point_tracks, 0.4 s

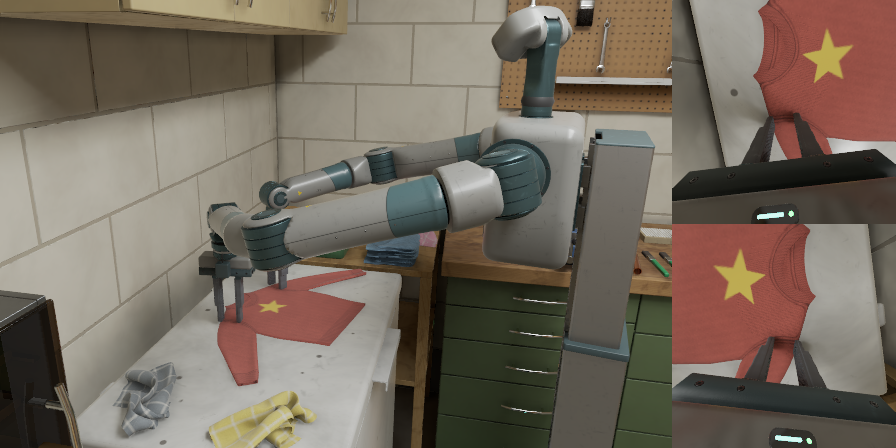R -170 168 1599, -1 95 31, -74 -21 63, 36. L -266 232 1396, 0 95 31, 99 4 -10, 36. Base. Camera 665, 1 -95 -30
0: (275.1, 242.1, 1.562)
1: (282.8, 284.0, 1.582)
2: (269.6, 278.6, 1.617)
10: (226.7, 271.0, 1.360)
11: (240.2, 315.7, 1.394)
12: (218.5, 314.5, 1.399)
base: (0.000, 0.000, 0.000)

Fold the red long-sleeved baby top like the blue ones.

0: (274.9, 243.2, 1.563)
1: (282.6, 285.0, 1.583)
2: (269.5, 279.6, 1.618)
10: (227.1, 272.1, 1.363)
11: (240.6, 316.7, 1.396)
12: (218.9, 315.6, 1.402)
